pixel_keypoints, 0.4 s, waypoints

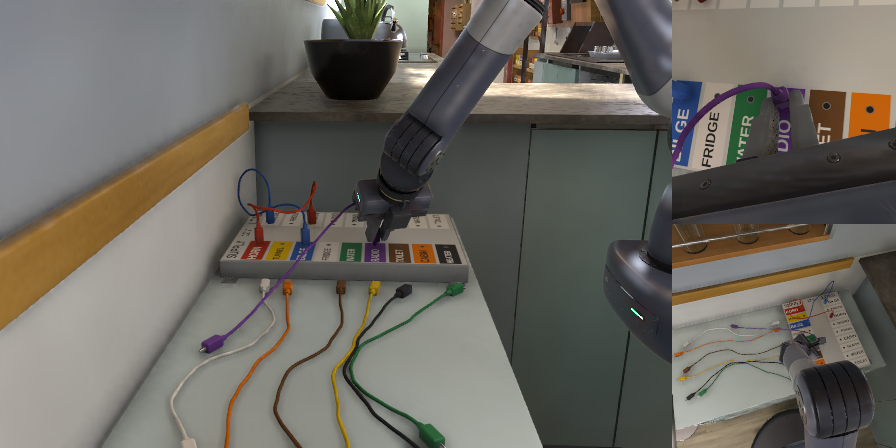R 68 14 1085, -18 56 81, 96 -8 27, 13. Base. Camera 383, 0 -96 -29

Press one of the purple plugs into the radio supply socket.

R560454502535519503547517500 B500500500
